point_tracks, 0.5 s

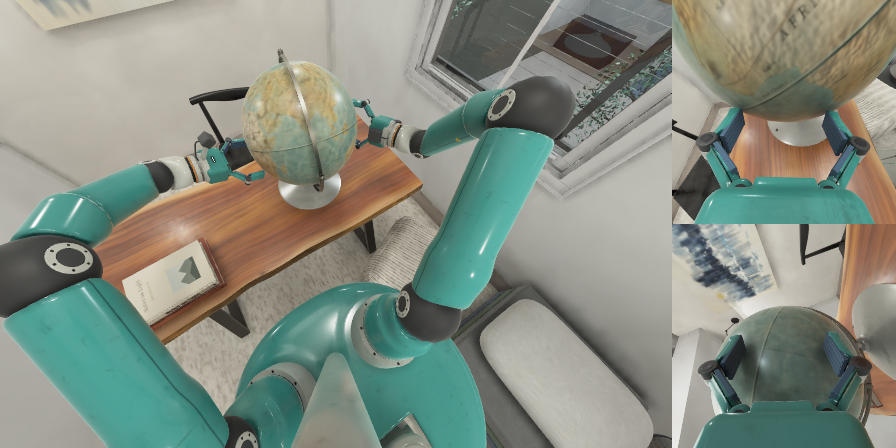R 37 -309 674, -83 -42 35, -6 71 70, 96. L -223 -183 620, 76 -35 55, 49 86 -14, 96. Camera 1496, 0 -44 -90
0: (383.6, 131.6, 0.632)
1: (349.4, 99.3, 0.634)
2: (345.4, 139.2, 0.715)
10: (208.1, 165.8, 0.553)
11: (264.0, 174.2, 0.611)
12: (245.4, 140.0, 0.628)

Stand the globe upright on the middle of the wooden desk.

0: (349.0, 137.0, 0.619)
1: (312.3, 105.5, 0.618)
2: (313.3, 145.6, 0.699)
10: (169.8, 178.1, 0.534)
11: (231.3, 183.9, 0.594)
12: (211.3, 149.1, 0.609)
